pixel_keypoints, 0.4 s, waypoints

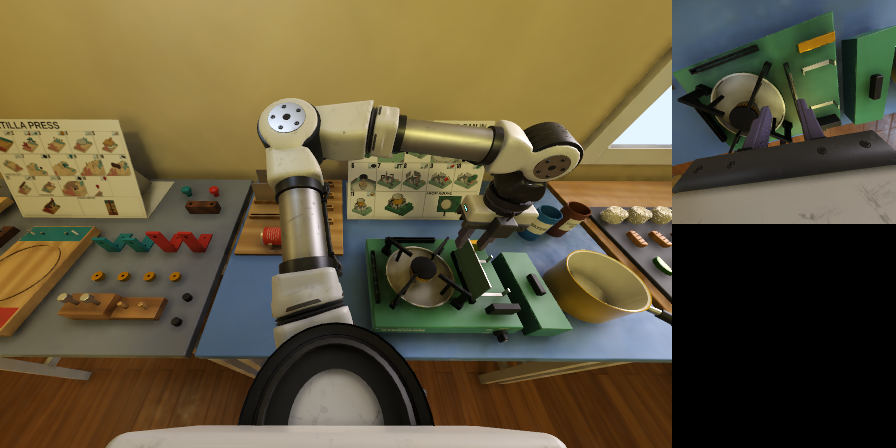R 296 41 491, 1 63 77, 100 6 -6, 36. Base. Head 0 50. Camera 567, 0 -64 -77

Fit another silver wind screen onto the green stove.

R586425590561480585584492560 B500500500
